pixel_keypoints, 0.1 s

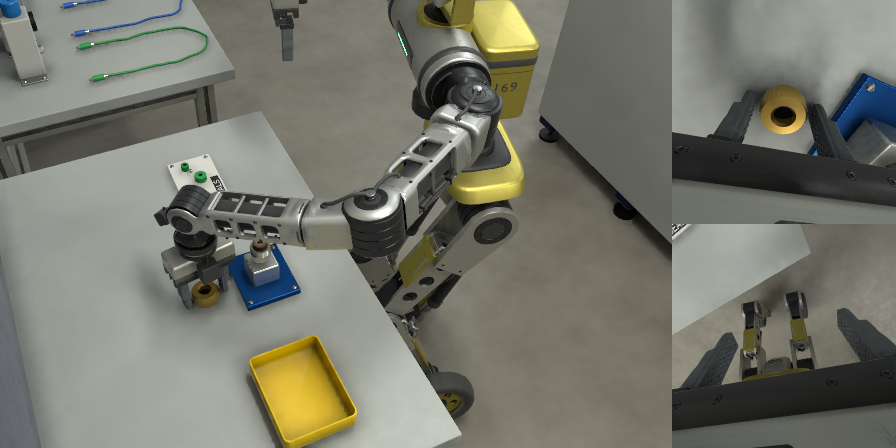R -102 -366 1455, -2 68 73, -17 -72 67, 110. L -228 120 1299, -2 68 73, 84 -39 39, 59. Base. Camera 1054, 2 -68 -73

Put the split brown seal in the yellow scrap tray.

R445141500 L362530497390584497349612497 B500500500
